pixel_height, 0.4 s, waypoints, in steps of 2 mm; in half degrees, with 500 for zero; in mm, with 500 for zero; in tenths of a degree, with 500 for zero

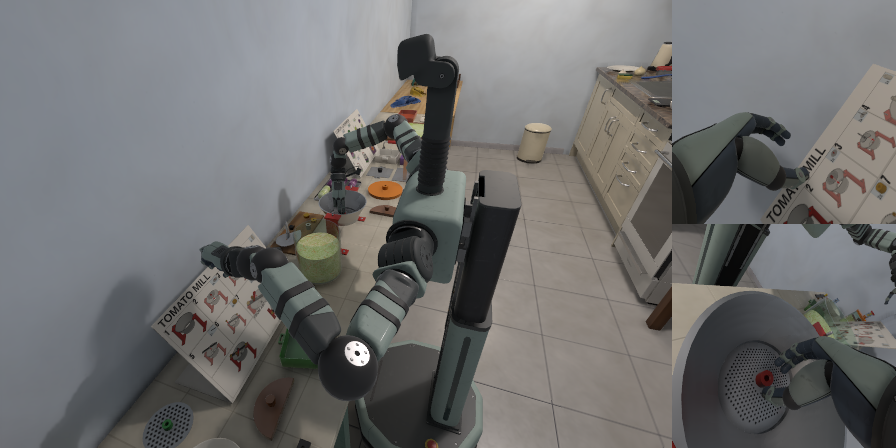R -14 741 1171, 3 100 1, -9 1 -100, 30, tips 13 18 105, 20 60 106, 6 60 106, -8 34 55. L -323 536 607, -42 86 29, 71 51 -49, 44, tips 13 -11 104, 20 -68 105, 5 -68 105, -8 -34 55. Base. Camera 1629, -3 57 82, 100 5 0

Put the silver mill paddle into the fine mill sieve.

R329196477500519501499t500500500i500500500m500500500r500500500 L217265547500500500501t500500500i500500500m500499500r500500500 B500500500
